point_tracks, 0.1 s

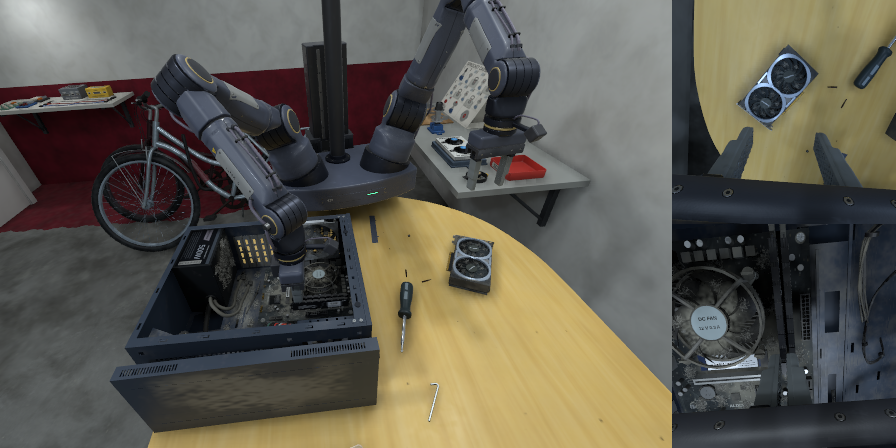R -88 165 738, 5 81 58, 8 58 -81, 5. L 347 -98 736, 4 81 58, -97 17 -17, 62. Base. Camera 633, -5 -81 -58
0: (290.3, 255.3, 0.669)
1: (297.2, 289.9, 0.749)
2: (297.0, 298.2, 0.728)
10: (498.0, 130.1, 0.666)
11: (468.6, 183.5, 0.729)
12: (500.2, 178.3, 0.743)
base: (0.000, 0.000, 0.000)

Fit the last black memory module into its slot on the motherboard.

0: (290.3, 253.8, 0.666)
1: (297.0, 289.5, 0.744)
2: (296.8, 296.2, 0.728)
10: (498.1, 130.0, 0.665)
11: (468.6, 183.4, 0.729)
12: (500.3, 178.2, 0.742)
